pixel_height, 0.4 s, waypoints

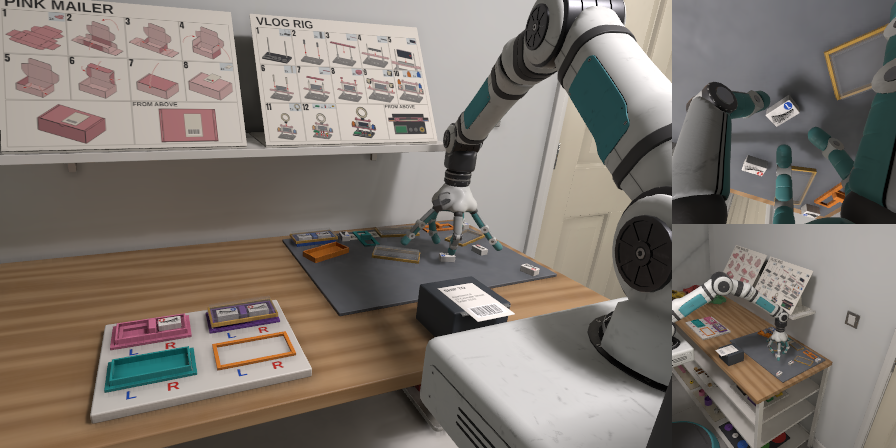R 291 400 1002, 0 100 0, 0 0 100, 55, tips 0 -36 147, 112 -36 129, 21 29 147, -21 29 147, -109 -35 133. Base. Camera 453, 1 34 94, 100 -4 0

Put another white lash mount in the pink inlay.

R447246044500500500491t500506500i500500500m497495500r503496500l497499497 B500500500
